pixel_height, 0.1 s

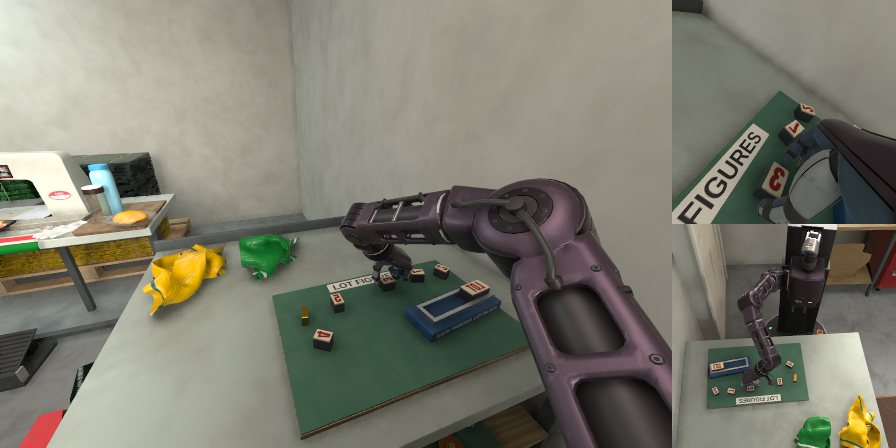R 122 363 507, -6 99 16, 94 0 34, 27, tips 12 12 105, 13 66 106, 6 37 63, -8 34 55, -18 33 50. Base. Camera 406, 0 40 91, 100 0 0

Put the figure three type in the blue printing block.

R387278040500500500501t500500500i500500500m500500499r500500500l500500500 B500500500
